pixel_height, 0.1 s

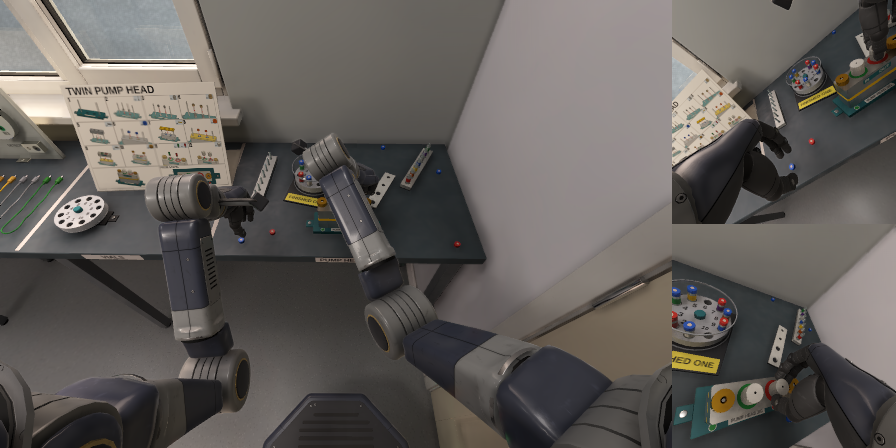R 44 525 492, 0 100 0, 62 0 78, 20, tips 15 29 124, 24 64 125, 6 64 126, -10 42 56, -22 42 51. L -210 503 390, 0 100 -1, -1 -1 -100, 29, tips 15 -25 124, 24 -69 125, 6 -69 126, -10 -40 66, -22 -39 60. Base. Head 0 52. Camera 636, 0 79 61, 100 0 0

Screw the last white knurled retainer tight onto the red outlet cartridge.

R352197112499450500504t500499500i500502500m500502499r500500500l500500500 L243224133t500500500i500501500m500501500r500500500l500500500 B500500500
